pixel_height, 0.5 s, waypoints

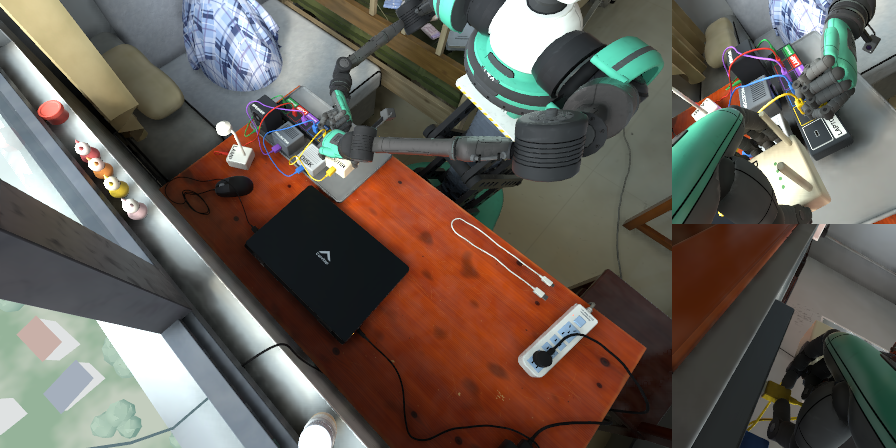R -60 820 654, -68 23 -70, 72 -1 -70, 3, tips 17 34 107, 18 59 108, 7 45 62, -10 44 56, -22 42 51. L -3 769 547, 12 99 12, 72 0 -69, 63, tips 15 -8 124, 21 -86 125, 4 -86 125, -12 -85 122, -27 -84 110. Base. Camera 878, -3 91 41, 100 3 0

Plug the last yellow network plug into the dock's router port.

R324137053503499496497t506530477i507472475m500500499r500500500l501500500 L343155110500500500485t504440477i499535492m501518496r501509499l500502500 B500500500
